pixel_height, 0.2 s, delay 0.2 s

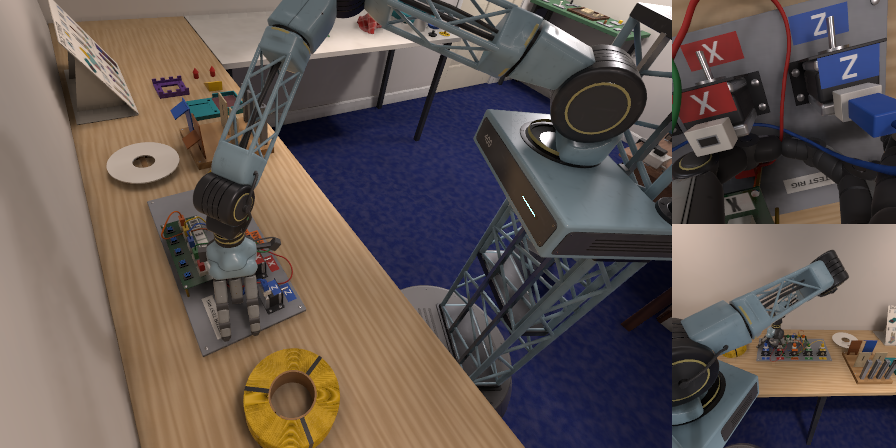R -140 750 480, 2 100 -5, 25 -5 -97, 0, tips 0 -14 157, 30 111 167, 0 5 160, -30 113 167. Base. Camera 762, 9 72 69, 99 -12 0

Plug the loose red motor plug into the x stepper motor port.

R236289011501500500500t500504499i500491506m500493496r500490506
